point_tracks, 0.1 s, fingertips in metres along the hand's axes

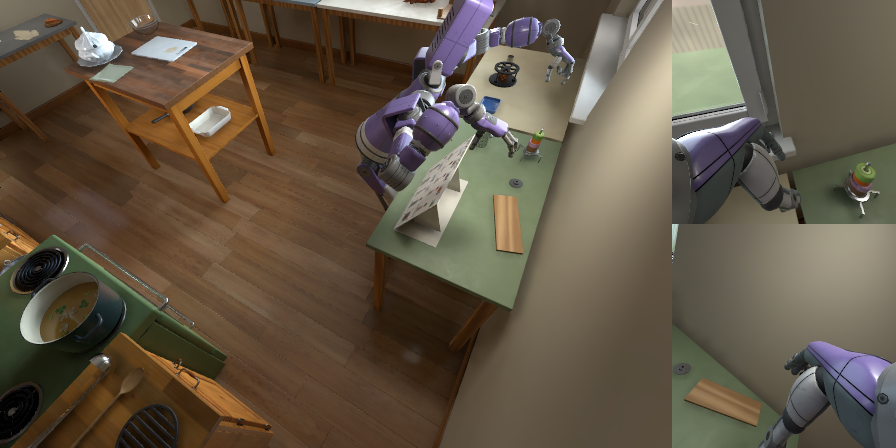R 515 -251 1036, 24 62 75, 89 17 -43, 96, tips 15 -12 123, 21 106 124, 4 106 125, -13 107 122. L 1009 -659 1435, -12 85 52, -89 -33 32, 30, tips 15 -16 125, 15 -78 125, 7 -43 74, -10 -40 66. Base. Camera 1119, -8 -58 -81
0: (495.4, 115.3, 0.946)
1: (471.5, 146.0, 1.061)
2: (510.1, 148.3, 1.011)
3 thumb: (0.015, -0.012, 0.123)
4 index: (0.021, 0.106, 0.124)
5 middle: (0.004, 0.106, 0.125)
6 ring: (-0.013, 0.107, 0.122)
10: (568.1, 49.7, 1.373)
11: (548.8, 78.4, 1.443)
12: (561.0, 80.3, 1.427)
13 thumb: (0.015, -0.016, 0.125)
14 index: (0.015, -0.078, 0.125)
15 middle: (0.007, -0.043, 0.074)
16 ring: (-0.010, -0.040, 0.066)
base: (0.000, 0.000, 0.000)

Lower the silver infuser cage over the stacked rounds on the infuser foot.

0: (495.4, 115.4, 0.946)
1: (471.5, 146.0, 1.060)
2: (510.0, 148.3, 1.011)
10: (567.0, 50.5, 1.373)
11: (547.3, 79.0, 1.444)
12: (559.8, 81.1, 1.427)
13 thumb: (0.015, -0.014, 0.125)
14 index: (0.015, -0.080, 0.125)
15 middle: (0.007, -0.043, 0.073)
